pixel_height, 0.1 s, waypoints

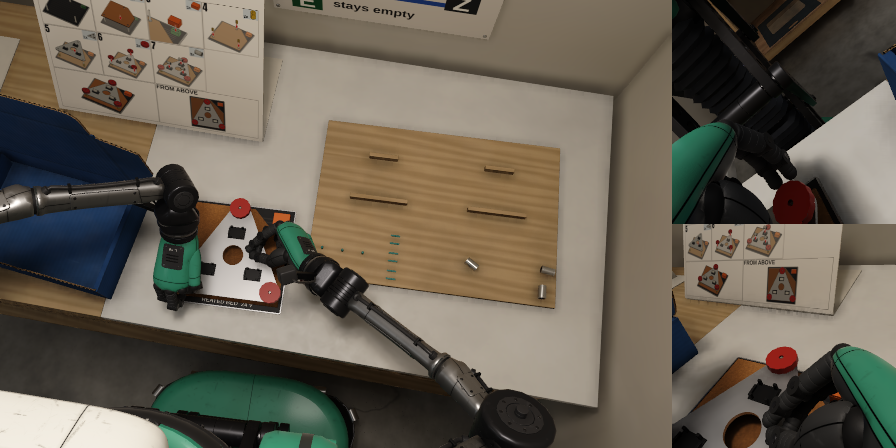R -149 1097 302, -75 66 -2, -3 -1 100, 0, tips 15 40 124, 23 50 125, 6 48 122, -10 41 60, -22 41 55. L -279 1094 247, 0 100 0, 18 0 98, 41, tips 15 -18 125, 24 -74 126, 6 -74 125, -10 -42 58, -22 -41 52. Base. Camera 1146, 0 95 31, 100 0 0

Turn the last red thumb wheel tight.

R256253036498500497500t500504499i500499500m500503502r501500500l500500500 L180279051500499500502t500501500i500497500m500498500r500502506l501502505 B500500500
